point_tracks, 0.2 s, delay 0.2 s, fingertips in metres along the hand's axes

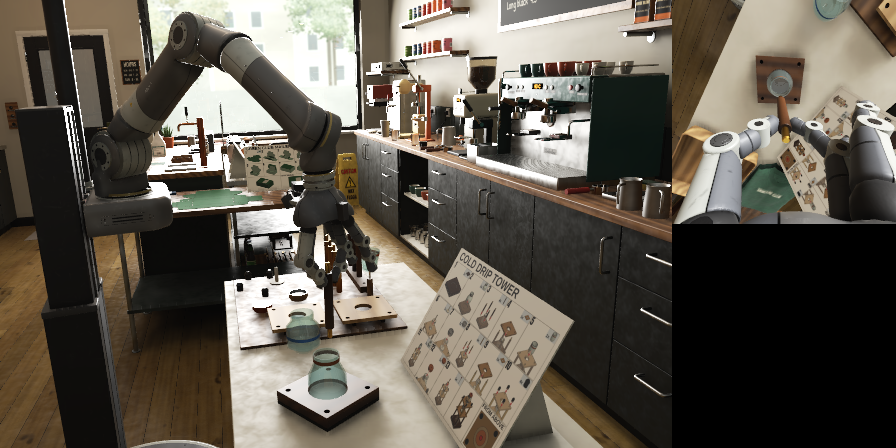R -17 98 1098, 8 95 29, 71 -26 66, 10, tips 0 -18 175, 30 101 174, 0 16 177, -30 95 176. Base. Camera 1427, -4 -97 -25
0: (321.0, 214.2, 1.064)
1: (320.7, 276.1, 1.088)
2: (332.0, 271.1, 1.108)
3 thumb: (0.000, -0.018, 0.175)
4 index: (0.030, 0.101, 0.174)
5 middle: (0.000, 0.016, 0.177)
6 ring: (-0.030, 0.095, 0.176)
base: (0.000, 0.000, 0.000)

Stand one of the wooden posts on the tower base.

0: (316.1, 254.7, 1.014)
1: (318.2, 317.6, 1.041)
2: (326.0, 313.7, 1.055)
3 thumb: (0.000, 0.009, 0.161)
4 index: (0.030, 0.107, 0.170)
5 middle: (0.000, -0.025, 0.152)
6 ring: (-0.030, 0.095, 0.177)
